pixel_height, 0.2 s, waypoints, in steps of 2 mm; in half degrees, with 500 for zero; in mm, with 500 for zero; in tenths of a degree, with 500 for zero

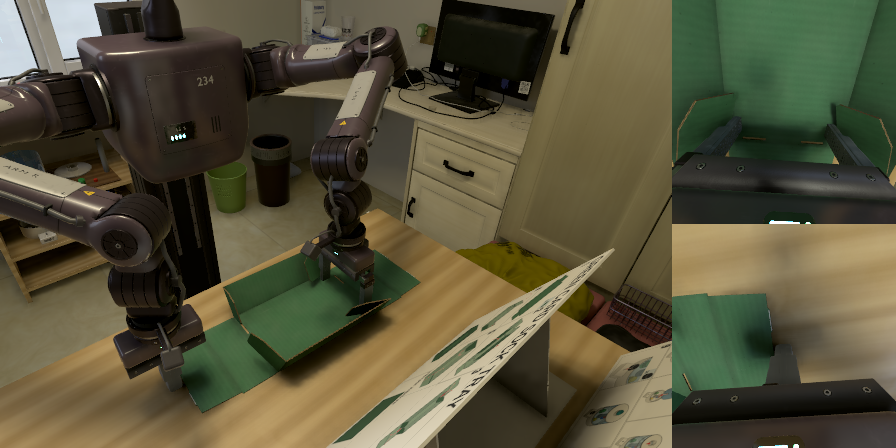R -238 583 414, 0 100 0, -78 0 -62, 0. L 33 581 629, 1 100 0, -63 0 78, 110. Base. Camera 1395, 2 56 83, 100 -3 0

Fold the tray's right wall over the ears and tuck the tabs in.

R179378405500500500501 L342293402499500500501 B500500500
